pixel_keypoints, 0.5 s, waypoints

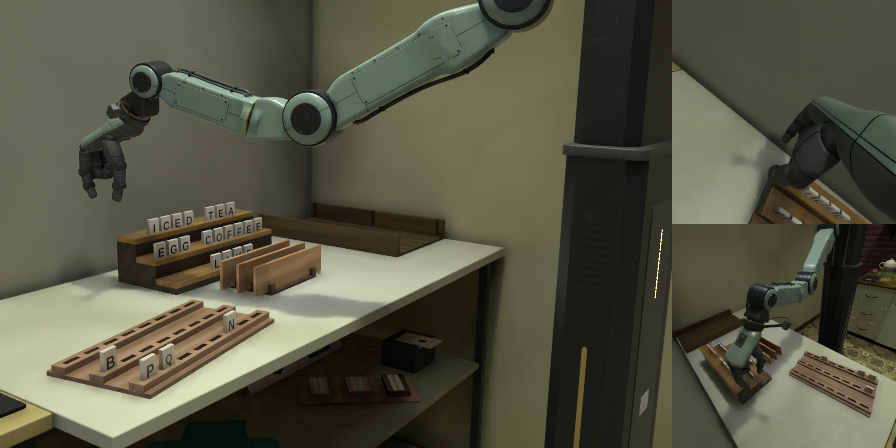R -480 -67 1546, -2 98 20, -88 -11 46, 29, tips 19 23 149, 19 89 150, 8 52 89, -14 48 80. Base. Camera 477, 1 -98 -20

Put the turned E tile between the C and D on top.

done
